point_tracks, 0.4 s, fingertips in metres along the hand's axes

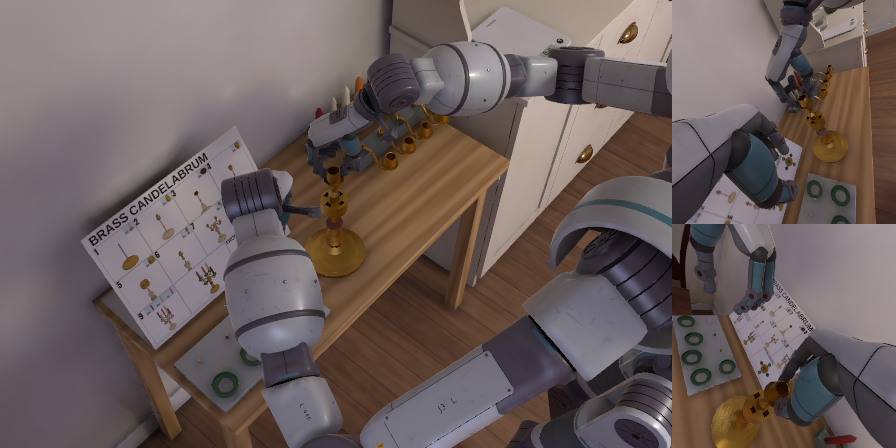R -7 -113 1610, 2 61 79, -100 -5 6, 10, tips 18 36 153, 27 77 154, 9 56 87. L -106 1 1483, 1 61 79, -2 79 -61, 44, tips 21 -26 153, 30 -90 154, 6 -90 154. Base. Camera 1485, -1 -61 -79
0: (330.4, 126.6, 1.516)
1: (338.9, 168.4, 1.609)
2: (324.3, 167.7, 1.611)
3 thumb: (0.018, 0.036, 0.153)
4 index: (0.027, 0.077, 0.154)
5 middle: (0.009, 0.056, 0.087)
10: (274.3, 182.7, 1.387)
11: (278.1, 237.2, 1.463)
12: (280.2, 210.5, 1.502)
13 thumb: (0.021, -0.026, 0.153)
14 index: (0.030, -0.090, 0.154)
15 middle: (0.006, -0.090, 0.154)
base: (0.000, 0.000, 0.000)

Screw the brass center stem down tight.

0: (330.5, 126.5, 1.514)
1: (341.0, 168.4, 1.608)
2: (322.6, 167.5, 1.610)
3 thumb: (0.021, 0.030, 0.153)
4 index: (0.025, 0.082, 0.155)
5 middle: (0.009, 0.056, 0.086)
10: (274.4, 182.8, 1.387)
11: (278.1, 237.3, 1.463)
12: (280.3, 210.5, 1.502)
